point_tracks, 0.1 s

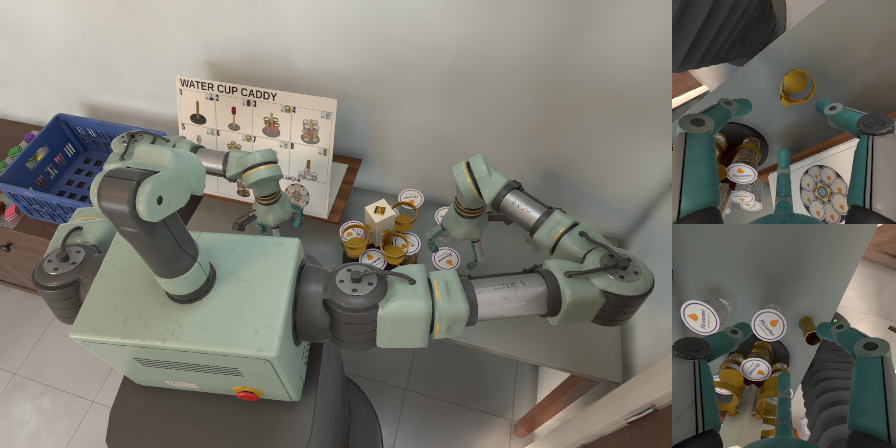R 274 54 1028, 7 58 81, -54 71 -45, 82, tips 0 -49 146, 42 25 146, -42 24 146. L -137 24 1127, 7 58 81, -93 -25 26, 81, tips 0 48 146, 42 -25 146, -42 -25 146. Base. Camera 1859, -7 -57 -82
0: (465.3, 215.6, 0.931)
1: (466.1, 230.8, 1.051)
2: (447.0, 264.0, 1.005)
3: (0.000, -0.049, 0.146)
4: (0.042, 0.025, 0.146)
5: (-0.042, 0.024, 0.146)
10: (270.2, 203.1, 1.029)
11: (261.2, 227.7, 1.140)
12: (298.0, 238.3, 1.114)
13: (0.000, 0.048, 0.146)
14: (0.042, -0.025, 0.146)
15: (-0.042, -0.025, 0.146)
base: (0.000, 0.000, 0.000)

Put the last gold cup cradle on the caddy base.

0: (465.2, 215.6, 0.931)
1: (466.1, 230.7, 1.052)
2: (446.9, 264.0, 1.005)
4: (0.043, 0.025, 0.146)
5: (-0.042, 0.025, 0.146)
10: (263.4, 214.1, 1.079)
11: (253.8, 240.8, 1.183)
12: (292.1, 242.7, 1.170)
